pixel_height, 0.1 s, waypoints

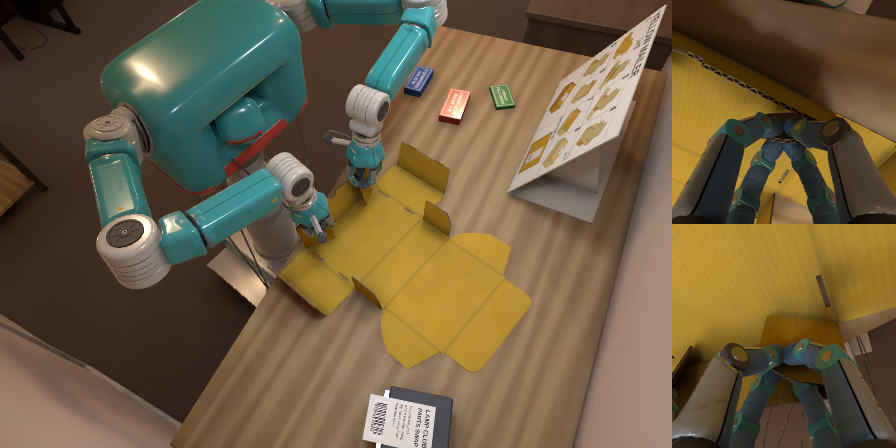R -138 869 564, 12 99 12, -92 6 39, 3, tips 0 -7 122, 7 0 122, 0 9 124, -8 0 123. L -35 869 676, -10 99 -13, -45 7 89, 4, tips 0 10 123, 10 0 123, 0 -7 122, -6 0 122. Base. Camera 939, -10 83 54, 99 12 0

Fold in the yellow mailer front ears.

R318221066496479505497t500520486i474500479m500469475r529500476 L358182066505520496496t500479486i472500476m500529477r526500479 B499500500
